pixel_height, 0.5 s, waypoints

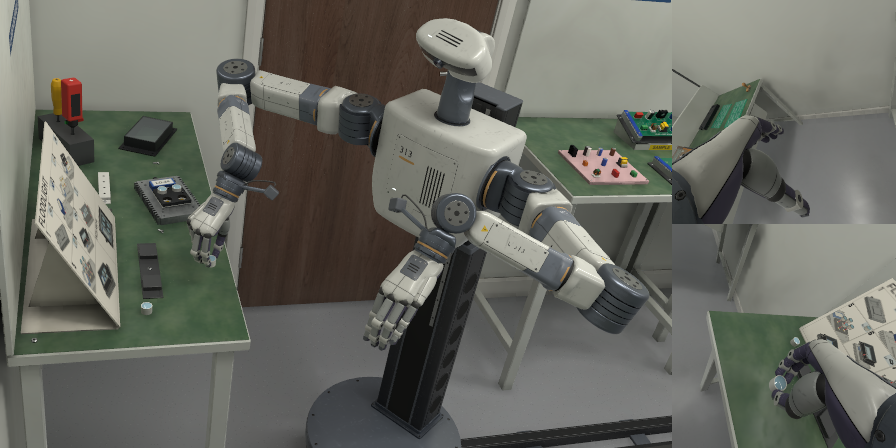R -131 1055 1481, 0 100 0, -54 0 -84, 16, tips 15 32 124, 24 65 125, 6 62 125, -10 43 56, -22 42 51. L 225 884 1109, 0 100 0, 64 0 77, 96, tips 15 12 123, 21 -106 124, 4 -106 125, -13 -107 122, -28 -104 102. Base. Camera 1130, 8 53 84, 99 -14 0

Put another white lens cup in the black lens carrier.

R192205092500514499485t501509498i499494499m500496499r500500500l501499501 L390321246 B500500500
